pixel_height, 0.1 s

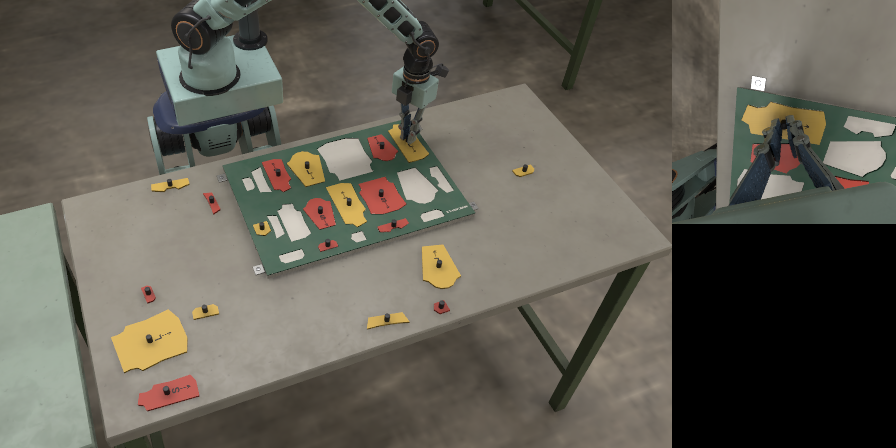R 207 1193 1343, 0 100 0, 74 0 -67, 11. Base. Camera 1222, 1 76 66, 100 -2 0

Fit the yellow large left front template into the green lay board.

R408133029500500500515 B500500500
